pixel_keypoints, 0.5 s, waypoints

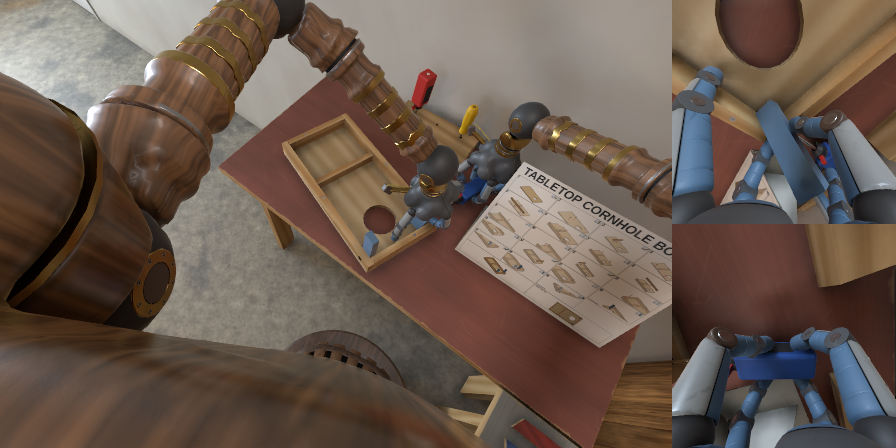R 427 -116 985, -4 42 91, 97 23 -7, 50, tips 0 -34 176, 31 -5 175, -6 35 176, -38 5 178. L 261 -31 914, 20 31 93, -55 -75 37, 27, tips 0 23 177, 115 0 177, 1 -24 177, -116 0 177. Base. Camera 875, 0 -44 -90

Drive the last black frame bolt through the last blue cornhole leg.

R660407501632439500650444501t497521489i473525483m518465478r535476479 L593458501587476498594489504t500475485i500500500m500535477r500500500 B500500500
